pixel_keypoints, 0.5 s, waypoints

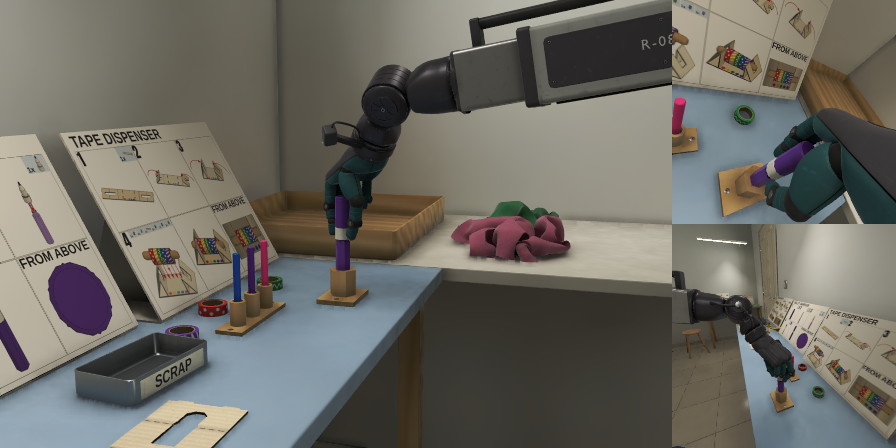R 13 7 1134, 0 99 16, -43 -15 89, 28, tips 15 26 121, 24 69 123, 6 69 123, -9 31 78, -18 32 70. Base. Camera 1117, -1 -98 -17

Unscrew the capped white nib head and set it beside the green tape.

R506388499498508505514501497t500500500i500500500r500500499l500500500 B500500500
